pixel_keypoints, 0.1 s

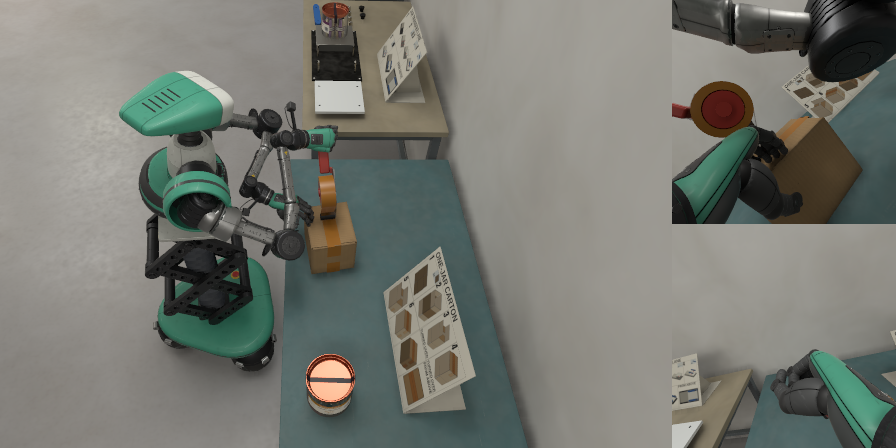R -14 -313 1631, 29 -25 93, 96 12 -26, 0, tips 35 65 102, 21 42 64, 5 40 64, -10 37 60, -23 34 58. L -127 -1 1685, 45 67 59, -85 14 50, 59, tips 15 -11 124, 21 -83 125, 4 -86 126, -12 -84 121, -27 -86 109. Base. Camera 2209, 4 -64 -77

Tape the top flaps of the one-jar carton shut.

R483364515492361514497361514t500501499i499500500m500500499r500507492l501507486 L448466504456502503471500508t500500500i500503500m500515499r500500500 B500500500
